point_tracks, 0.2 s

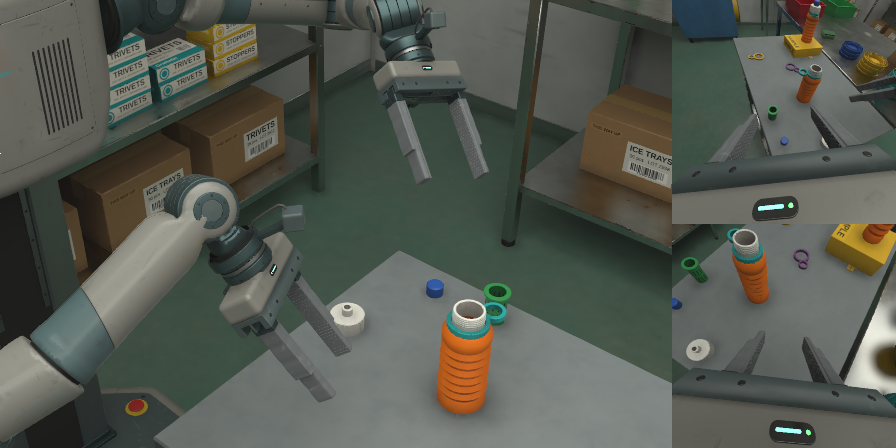R -6 175 1145, 56 75 36, -25 56 -79, 70. L 162 -74 1326, 29 92 -25, -82 10 -57, 98. Camera 908, 0 -81 -58
0: (272.4, 295.3, 1.102)
1: (339.1, 341.9, 1.180)
2: (320.0, 392.3, 1.110)
10: (423.4, 94.6, 1.356)
11: (418.2, 173.3, 1.293)
12: (480.5, 167.3, 1.360)

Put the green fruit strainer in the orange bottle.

0: (271.8, 296.5, 1.104)
1: (338.5, 343.2, 1.182)
2: (319.2, 393.5, 1.111)
10: (431.0, 102.4, 1.342)
11: (428.6, 186.4, 1.288)
12: (487.0, 175.5, 1.360)
